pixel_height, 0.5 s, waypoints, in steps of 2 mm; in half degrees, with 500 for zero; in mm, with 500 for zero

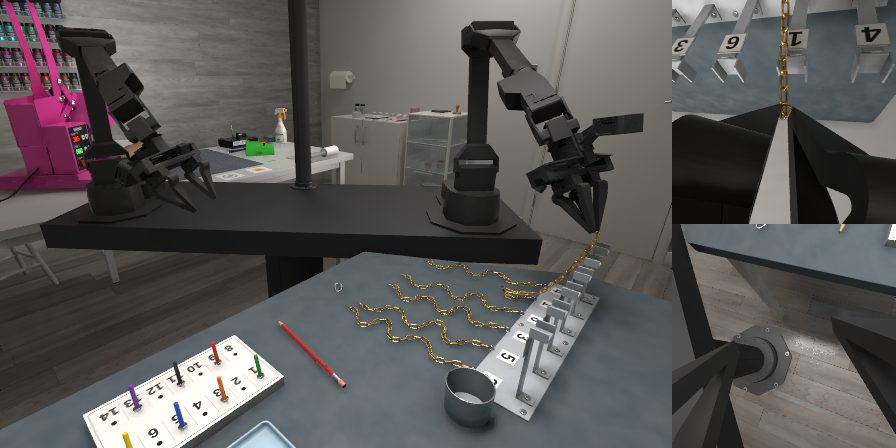R -254 218 662, 57 82 -11, -23 2 -97, 66. L 395 217 533, 25 79 -56, 92 -1 40, 6. Camera 1180, 0 37 93, 100 0 0

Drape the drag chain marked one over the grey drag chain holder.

R199200481500500500500 L631248470503496502494
